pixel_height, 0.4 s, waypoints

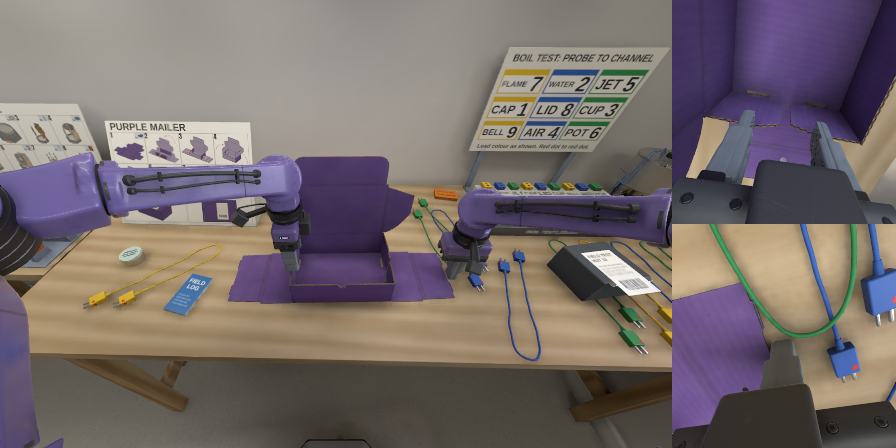R 292 510 372, 3 100 0, 100 -3 -7, 0. L -99 440 372, 0 100 1, 2 1 -100, 56. Base. Head 0 43. Camera 523, 0 68 73, 100 0 0

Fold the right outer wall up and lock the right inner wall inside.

R447270015499500502501 L293255072498500500501 B500500500
